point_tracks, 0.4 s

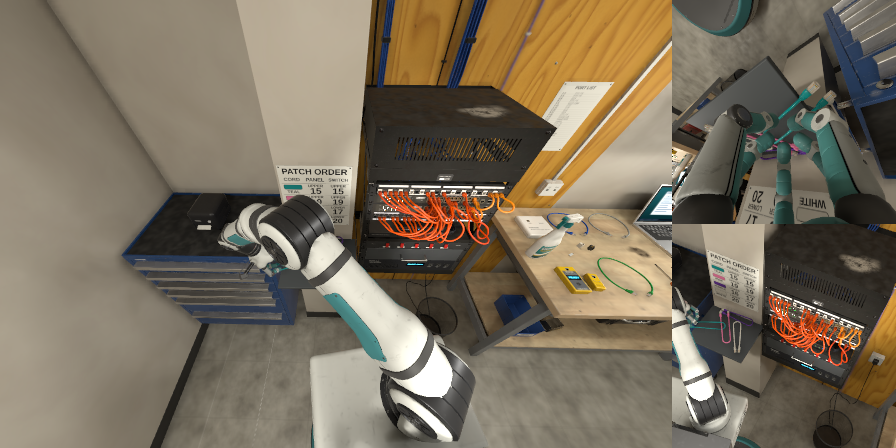R -228 155 895, 36 46 81, -4 -86 51, 27, tips 0 -24 145, 19 -6 145, 12 16 145, -12 16 145, -19 -6 145. Base. Camera 1813, 0 -69 -73
0: (258.9, 251.1, 0.797)
1: (277.4, 267.6, 0.883)
2: (278.4, 256.4, 0.907)
3: (0.000, -0.024, 0.145)
4: (0.019, -0.006, 0.145)
5: (0.012, 0.016, 0.145)
6: (-0.012, 0.016, 0.145)
7: (-0.019, -0.006, 0.145)
base: (0.000, 0.000, 0.000)

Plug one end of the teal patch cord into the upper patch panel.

0: (255.4, 254.4, 0.819)
1: (273.5, 270.8, 0.903)
2: (274.7, 258.6, 0.930)
3: (0.000, -0.024, 0.146)
4: (0.023, -0.008, 0.147)
5: (0.014, 0.020, 0.147)
6: (-0.014, 0.020, 0.147)
7: (-0.023, -0.008, 0.147)
